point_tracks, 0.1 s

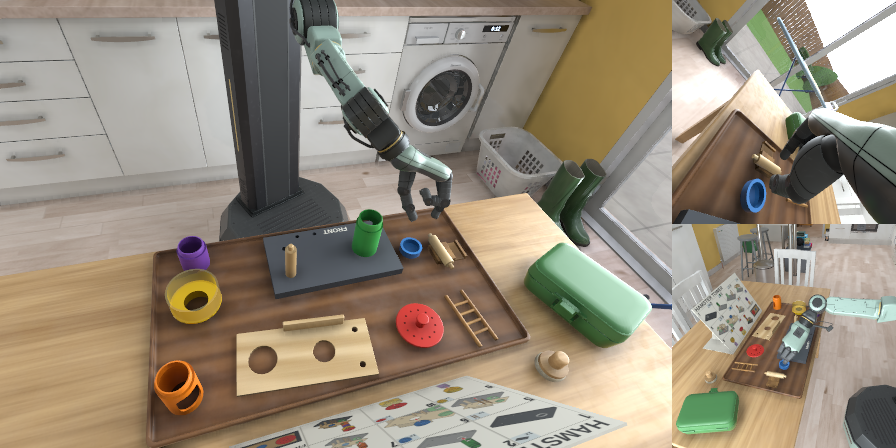R 194 -25 807, 8 90 44, 99 -11 3, 16, tips 20 32 149, 20 81 150, 8 53 90, -13 48 80. Base. Camera 659, 9 -68 -73
0: (424.6, 158.4, 0.754)
1: (415.1, 212.3, 0.806)
2: (431.2, 210.6, 0.807)
3: (0.020, 0.032, 0.149)
4: (0.020, 0.081, 0.150)
5: (0.008, 0.053, 0.090)
6: (-0.013, 0.048, 0.080)
base: (0.000, 0.000, 0.000)

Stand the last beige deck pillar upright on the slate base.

0: (433.5, 166.4, 0.777)
1: (425.4, 220.0, 0.820)
2: (440.2, 217.4, 0.826)
5: (0.008, 0.053, 0.089)
6: (-0.013, 0.049, 0.080)
